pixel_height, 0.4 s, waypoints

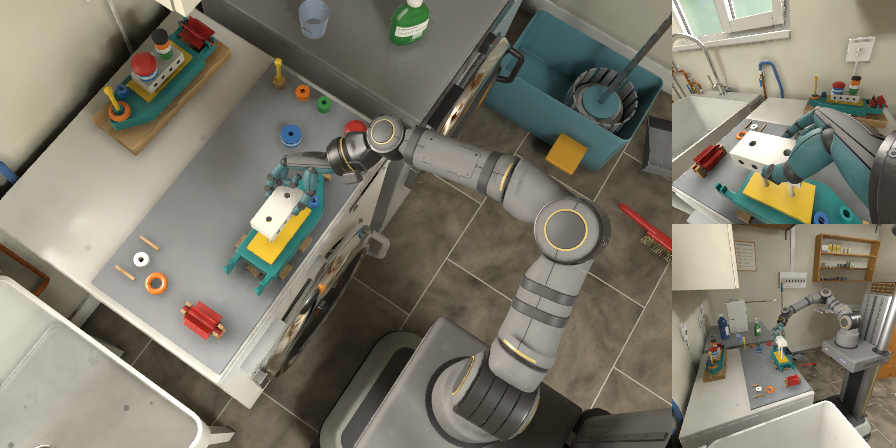R -41 1096 401, -42 64 -64, -83 0 55, 27, tips 12 12 104, 12 64 105, 5 38 53. Base. Camera 1264, 4 95 31, 100 -5 0

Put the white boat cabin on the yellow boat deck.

R281201158499499501484t501517497i503484497m500500501
